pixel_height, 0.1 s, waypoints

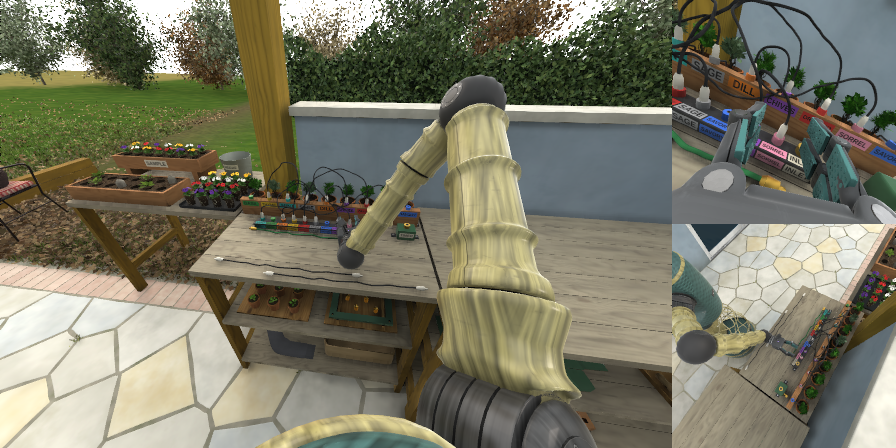R 50 526 757, 1 13 99, 99 -12 0, 56. Base. Head -36 35. Camera 616, 0 57 82, 100 0 0

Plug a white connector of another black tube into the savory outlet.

R347222109478481484500 B500500500 E504500
